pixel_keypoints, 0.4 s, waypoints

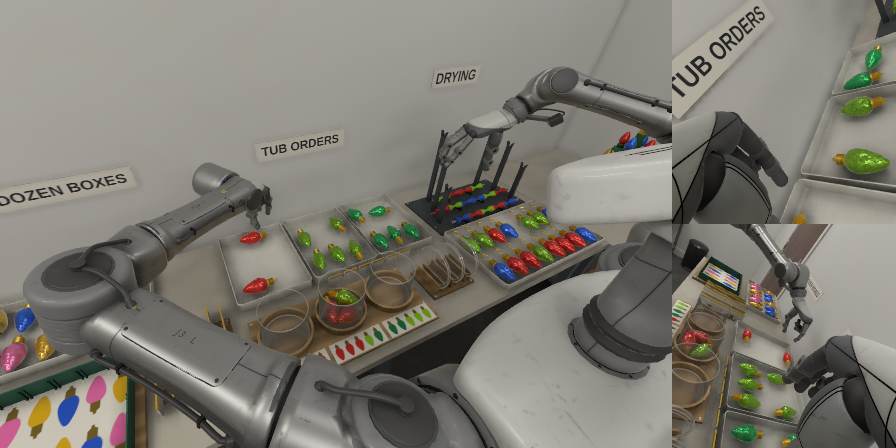R 342 -154 803, -19 78 60, -98 -10 -18, 104, tips 9 -10 133, 25 112 135, 7 113 135, -11 113 131. L -210 -18 886, 1 69 72, -31 69 -66, 27, tips 14 -21 134, 16 -81 135, 7 -47 80, -11 -44 71. Base. Camera 685, 2 -78 -62

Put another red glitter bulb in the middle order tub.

R651343500t500500500i500500500m500500500r500500500 L411440554418497548417477553t500499500i500500500m500500500r500500500 B500500500
